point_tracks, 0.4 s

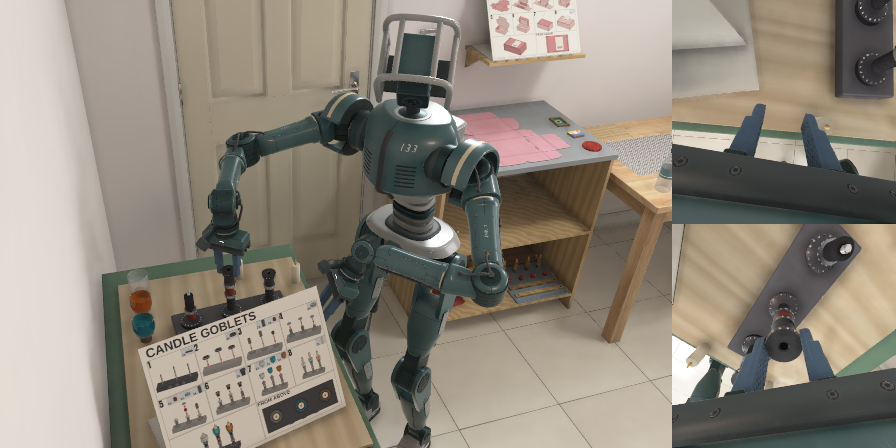R -277 118 1726, -3 82 57, -95 -21 25, 35. L -34 219 1709, -52 76 39, -21 -56 80, 42. Base. Camera 2115, 3 -83 -56
0: (224.6, 230.9, 1.658)
1: (237.3, 271.2, 1.720)
2: (217.8, 266.5, 1.733)
10: (346.3, 274.4, 1.662)
11: (319.3, 300.8, 1.733)
12: (324.1, 316.7, 1.684)
base: (0.000, 0.000, 0.000)

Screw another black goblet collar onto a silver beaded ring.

0: (224.8, 232.3, 1.661)
1: (235.9, 272.3, 1.723)
2: (219.3, 268.2, 1.735)
10: (346.2, 274.2, 1.662)
11: (319.3, 300.7, 1.734)
12: (324.1, 316.6, 1.684)
